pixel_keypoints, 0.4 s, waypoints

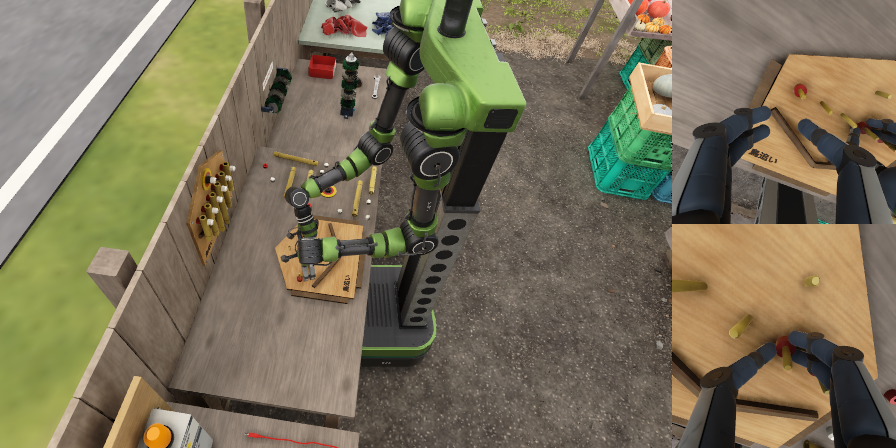R -112 82 1693, -6 58 81, -59 -68 44, 13, tips 0 -16 145, 12 14 146, -12 14 146. L -105 164 1529, -4 61 79, -28 -77 58, 30, tips 0 24 145, 12 -23 146, -12 -23 147. Base. Camera 2225, 4 -61 -79

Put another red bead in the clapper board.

R470493485473527484466514489t500492500i500509500m500509500 L469539500468557502472578497t500500500i500500500 B500500500
